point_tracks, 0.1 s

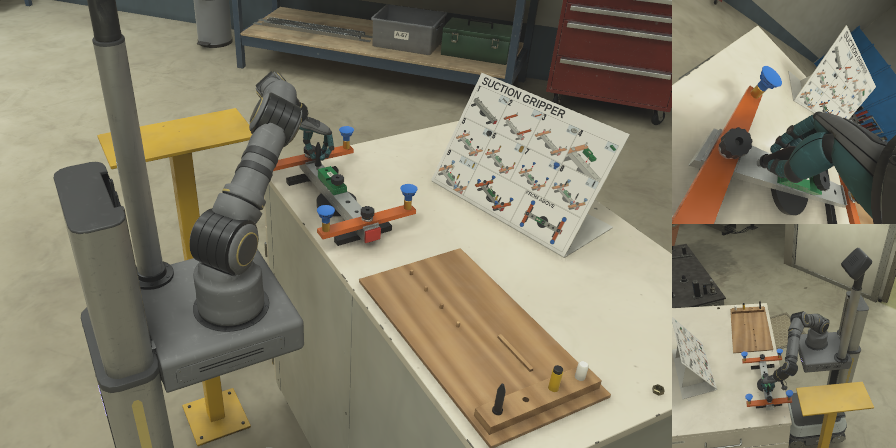R -44 -175 1810, 1 84 54, 100 -5 6, 8, tips 13 27 104, 21 46 106, 5 48 105. Base. Camera 1885, 1 -82 -57
0: (316.5, 109.9, 1.745)
1: (312.2, 154.1, 1.809)
2: (323.1, 153.6, 1.811)
3: (0.013, 0.027, 0.104)
4: (0.021, 0.046, 0.106)
5: (0.005, 0.048, 0.105)
base: (0.000, 0.000, 0.000)

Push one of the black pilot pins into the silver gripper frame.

0: (316.7, 112.1, 1.748)
1: (313.9, 156.0, 1.813)
2: (321.7, 155.7, 1.814)
3: (0.015, 0.032, 0.103)
4: (0.020, 0.042, 0.104)
5: (0.005, 0.047, 0.106)
